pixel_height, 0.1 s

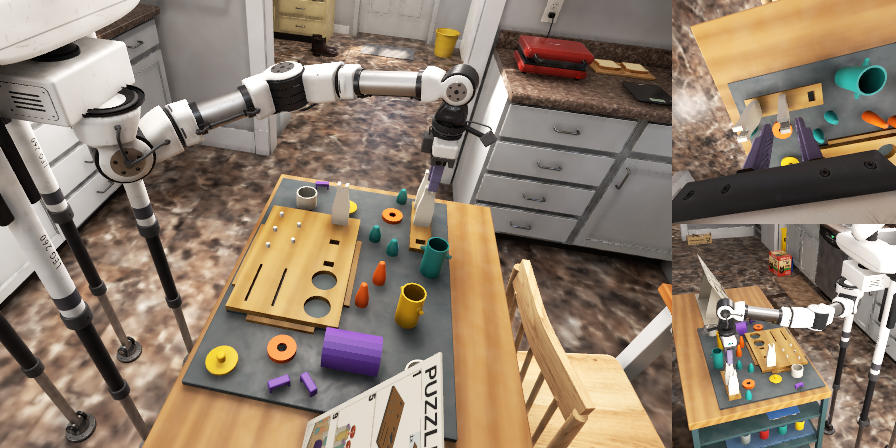R 258 516 760, 0 100 0, -17 0 -98, 32. Base. Camera 672, 4 66 75, 100 -7 0

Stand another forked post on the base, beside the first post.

R430187135500500500500 B500500500
